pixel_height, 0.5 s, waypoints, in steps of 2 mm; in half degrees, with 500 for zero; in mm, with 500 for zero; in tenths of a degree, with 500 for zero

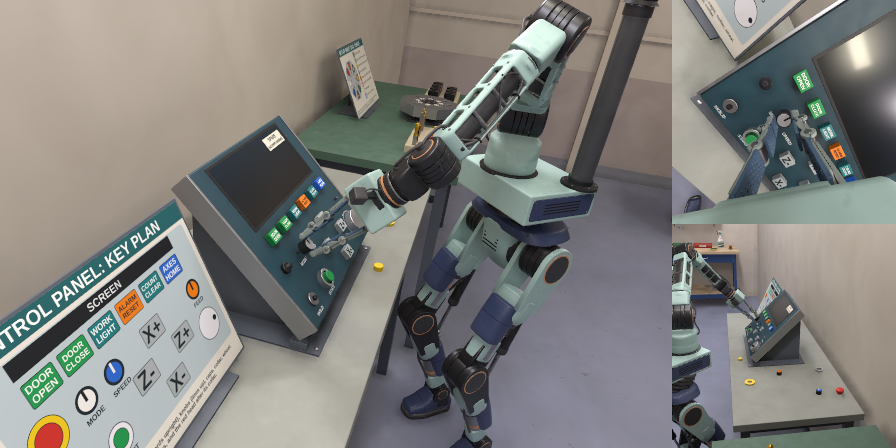R 7 500 871, -67 72 21, -60 -68 43, 25. Base. Camera 1480, 4 47 88, 100 -9 0

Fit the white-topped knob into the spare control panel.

R310242485500500500492 B500500500
